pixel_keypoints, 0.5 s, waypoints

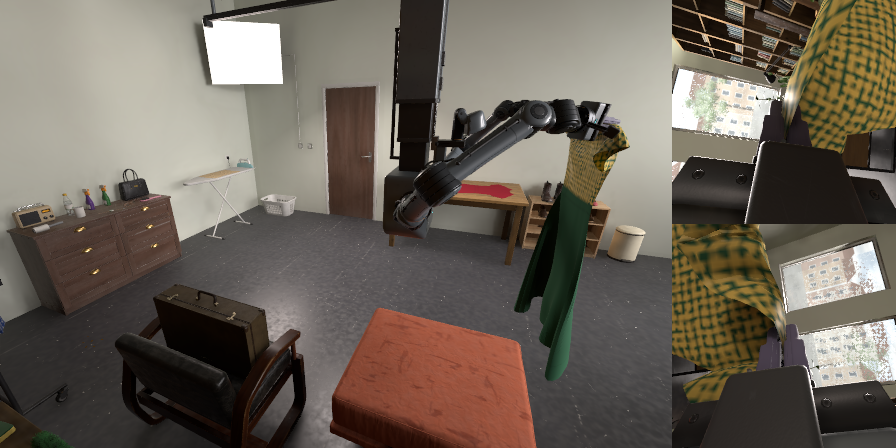R 768 -278 846, 94 -2 34, 13 -90 -42, 7. L 927 -418 1196, 42 44 -79, -14 90 42, 7. Base. Camera 1314, -2 -93 -37

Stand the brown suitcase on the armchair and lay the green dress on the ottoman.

R732411552758419547761409552 L697377534723389534725384538 B500500500
